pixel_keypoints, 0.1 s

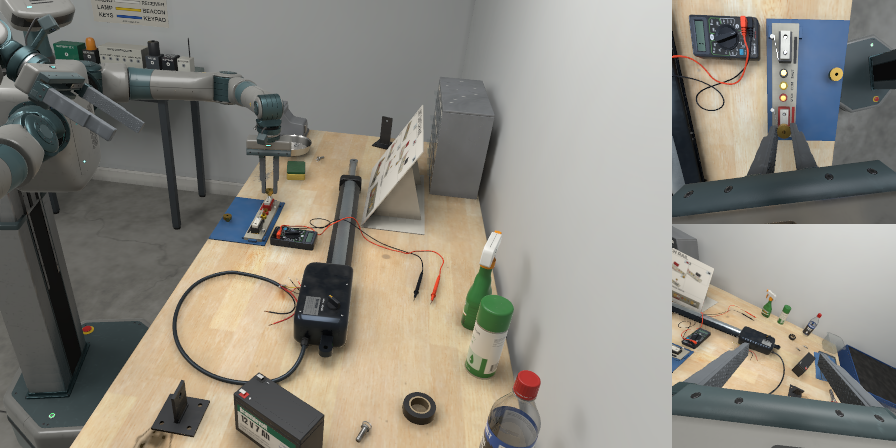R -387 -174 951, 82 54 16, 1 26 -96, 128. L -204 -109 1614, -6 86 51, -100 -4 -5, 24. Base. Camera 1721, 6 -86 -51

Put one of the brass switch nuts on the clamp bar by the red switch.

R228298500302351500270361500 L433394502428448502438448502 B500500500
